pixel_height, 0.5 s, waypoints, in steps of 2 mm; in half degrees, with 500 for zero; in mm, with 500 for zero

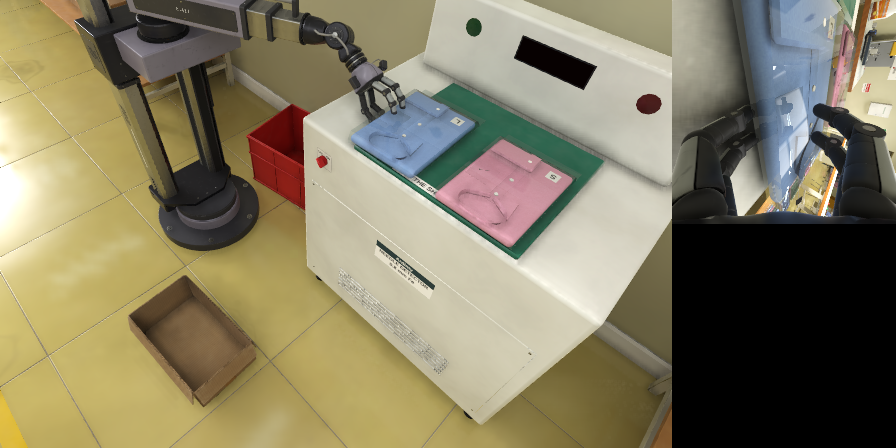R 174 707 977, 58 58 -57, 41 -81 -41, 64, tips 18 -39 147, 18 41 147, -18 41 146, -18 -40 147. Camera 1611, 3 78 63, 100 -4 0

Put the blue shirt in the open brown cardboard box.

R391114452499500499505t500497501i500500500m500500500r500494500
